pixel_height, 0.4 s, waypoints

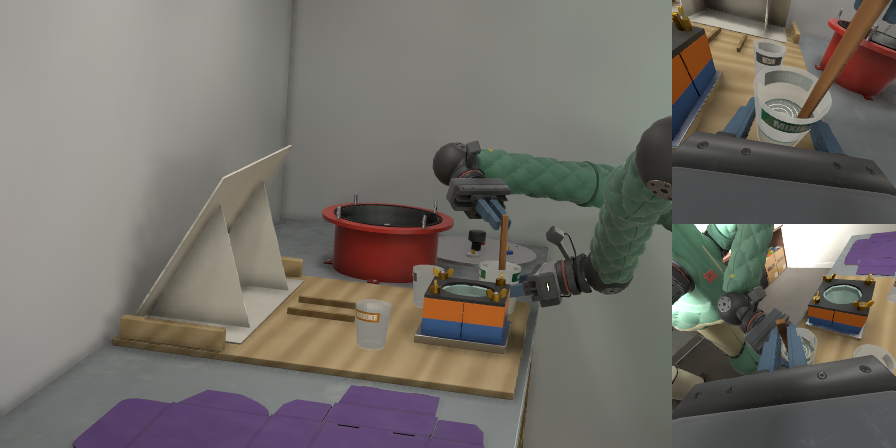R 332 406 2036, 35 36 -86, -93 -1 -38, 11. L 329 525 1994, -89 32 31, 33 0 94, 68. Base. Camera 576, 1 21 98, 100 -7 0

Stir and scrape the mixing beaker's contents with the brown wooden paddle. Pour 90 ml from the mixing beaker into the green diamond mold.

R515225169501500500489 L495288052500500499496 B500500500
